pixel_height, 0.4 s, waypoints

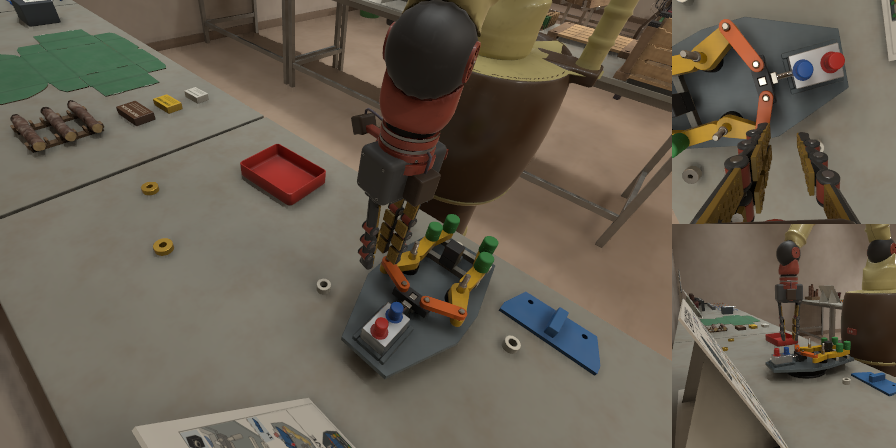R 94 386 343, 0 100 -1, -82 -1 -57, 29. Base. Camera 504, 6 70 71, 100 -8 0

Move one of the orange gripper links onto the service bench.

R399257111500522500500 B500500500
